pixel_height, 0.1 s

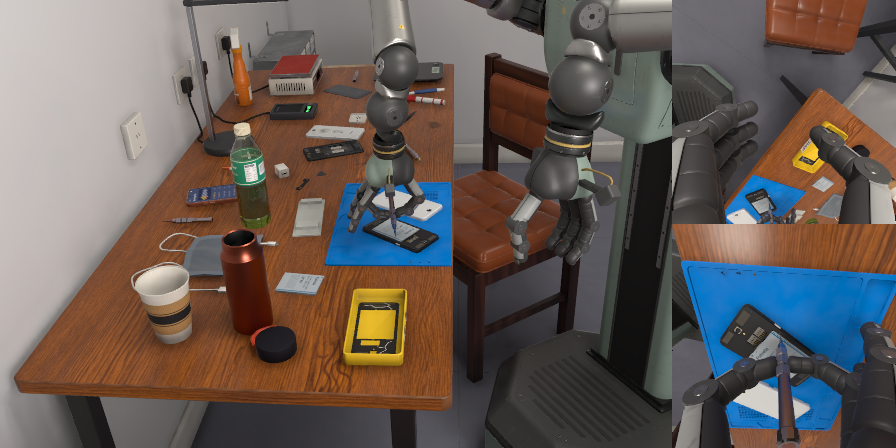R 55 704 1249, 1 100 9, -100 1 0, 5, tips 0 -13 129, 23 81 144, 0 10 131, -23 81 144. L 245 554 862, -16 98 -8, -90 -18 -40, 52, tips 0 36 145, 23 -34 146, 0 -34 146, -23 -34 146. Base. Camera 770, -4 49 87, 100 8 0

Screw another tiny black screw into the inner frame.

R392217063500500500495t500521485i500501500m500467467r500501500 L542248216500500500499t500500500i500500500m500500500r500500500 B500500500
